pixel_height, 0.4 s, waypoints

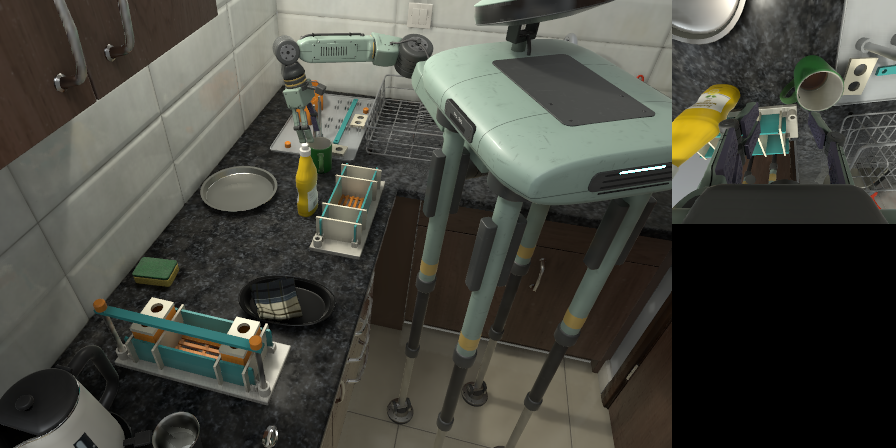R -76 738 1280, 25 96 -11, 38 1 93, 63. Base. Camera 907, 0 65 76, 100 0 0

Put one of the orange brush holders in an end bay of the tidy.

R294112150513513526500 B500500500
